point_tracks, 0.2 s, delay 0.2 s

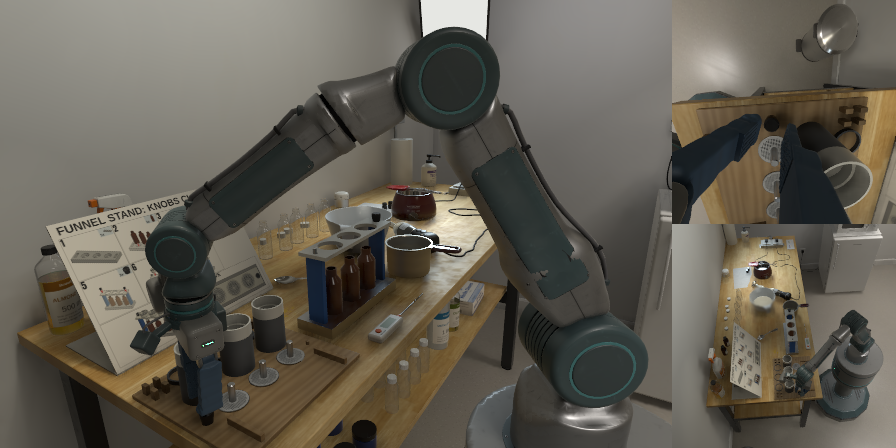R -205 250 668, -3 92 39, -59 -33 74, 29. Base. Camera 484, -4 -96 -29
0: (191.2, 322.7, 0.621)
1: (205.2, 398.9, 0.650)
2: (193.3, 378.9, 0.686)
base: (0.000, 0.000, 0.000)

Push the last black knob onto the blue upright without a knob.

0: (193.8, 336.9, 0.628)
1: (207.0, 411.8, 0.657)
2: (195.1, 391.4, 0.693)
